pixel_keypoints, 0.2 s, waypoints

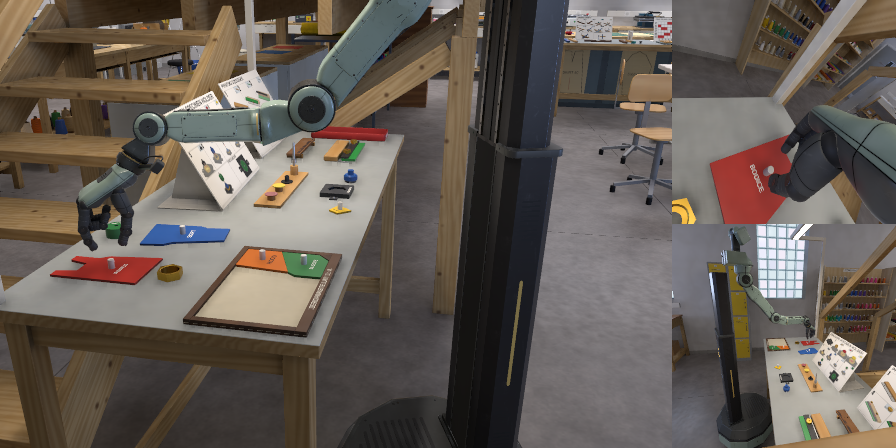R -494 36 1313, 0 93 36, -91 15 -39, 24, tips 20 27 148, 20 86 150, 8 52 89, -13 48 79. Base. Camera 585, 0 -93 -36

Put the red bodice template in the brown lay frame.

R266453503283528504262533504t500500500i500500500m500500500r500500500
